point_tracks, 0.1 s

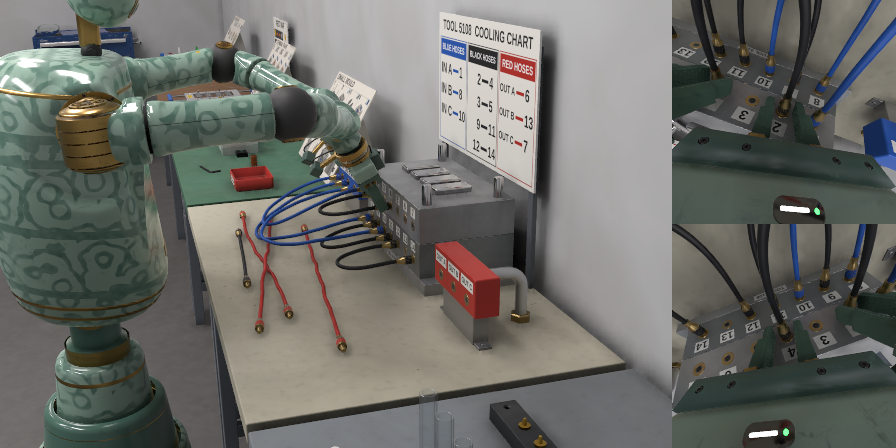R 92 -47 1762, 43 73 53, -24 -47 85, 26. L 71 -77 1855, 51 84 20, -21 -10 97, 26. Base. Camera 656, -4 -95 -32
0: (354.9, 157.3, 1.698)
1: (381.5, 206.0, 1.743)
2: (375.2, 196.1, 1.782)
10: (339.7, 142.5, 1.831)
11: (364.3, 188.0, 1.877)
12: (369.5, 189.3, 1.832)
base: (0.000, 0.000, 0.000)

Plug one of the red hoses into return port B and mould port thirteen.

0: (349.1, 150.5, 1.679)
1: (376.4, 200.4, 1.720)
2: (371.1, 190.5, 1.760)
10: (333.3, 134.0, 1.822)
11: (357.7, 179.8, 1.870)
12: (363.7, 180.8, 1.826)
